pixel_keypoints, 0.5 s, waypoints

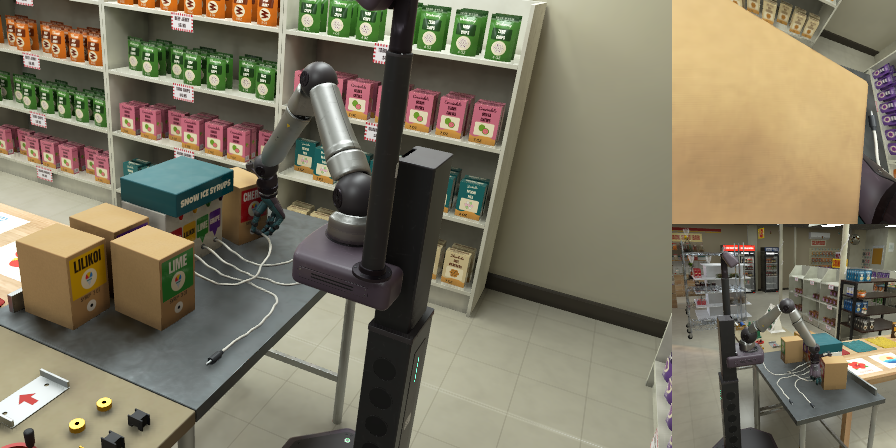R -248 19 1954, -49 86 16, 64 23 73, 32, tips 14 23 125, 25 71 126, 6 71 125, -10 41 62, -22 40 56. Base. Camera 885, 9 -91 -41

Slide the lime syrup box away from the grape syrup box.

R454455479427496484435499483t501500500i500500500m500500500r500500503l500500502 B500500500
